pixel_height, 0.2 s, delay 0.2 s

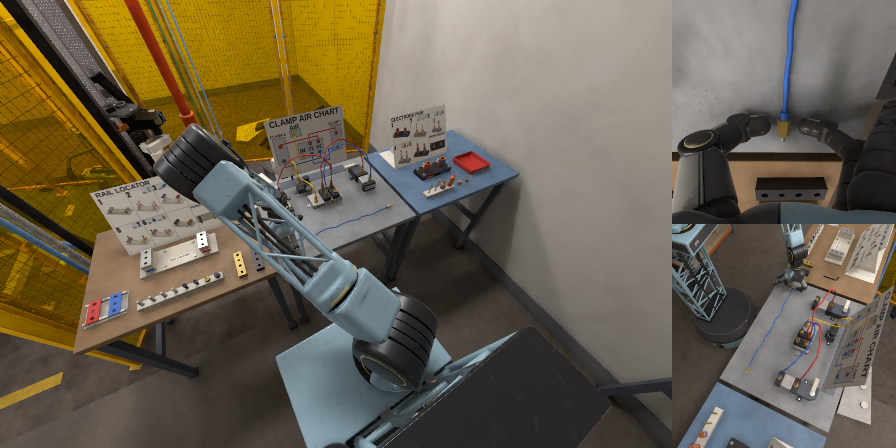R -233 923 642, 2 100 -3, 43 -3 -90, 32, tips 0 -29 158, 30 124 158, 0 27 160, -30 122 160. Camera 929, 0 77 64, 100 0 0

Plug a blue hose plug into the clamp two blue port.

R286243006500500500496t500503500i500500500m500496500r500503497
